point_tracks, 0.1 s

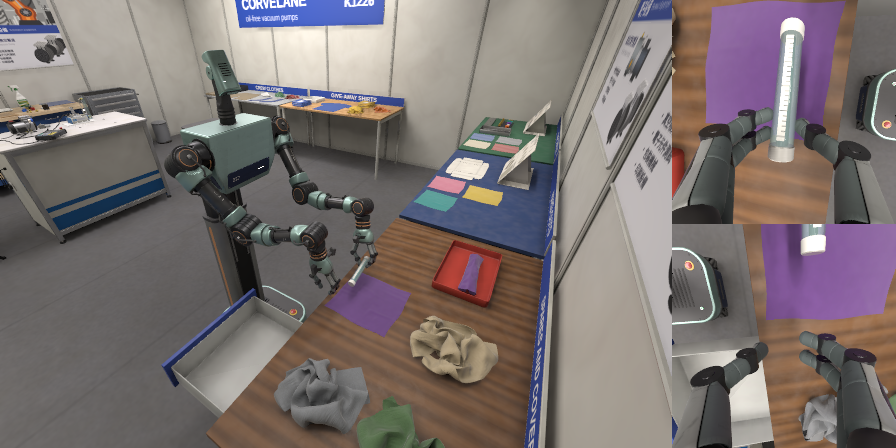R -36 231 1096, 15 83 54, 83 20 -53, 34, tips 0 -26 145, 12 25 146, -12 25 146. L 116 161 1242, 4 98 19, -84 -7 53, 22, tips 0 20 145, 12 -19 146, -12 -20 146. Base. Camera 1716, -2 -84 -55
0: (319.3, 261.2, 1.031)
1: (319.1, 284.0, 1.110)
2: (331.1, 288.6, 1.081)
3: (0.000, -0.026, 0.145)
4: (0.012, 0.025, 0.146)
5: (-0.012, 0.025, 0.146)
10: (362.3, 233.7, 1.219)
11: (358.4, 261.2, 1.254)
12: (367.5, 262.6, 1.231)
13: (0.000, 0.020, 0.145)
14: (0.012, -0.019, 0.146)
15: (-0.012, -0.020, 0.146)
base: (0.000, 0.000, 0.000)

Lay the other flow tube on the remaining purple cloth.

0: (319.9, 266.2, 1.044)
1: (319.7, 288.3, 1.123)
2: (331.5, 292.9, 1.094)
3: (0.000, -0.026, 0.146)
4: (0.012, 0.024, 0.146)
5: (-0.012, 0.024, 0.146)
10: (362.0, 238.4, 1.232)
11: (359.7, 265.8, 1.262)
12: (365.5, 266.7, 1.248)
13: (0.000, 0.005, 0.139)
14: (0.012, -0.004, 0.141)
15: (-0.012, -0.011, 0.144)
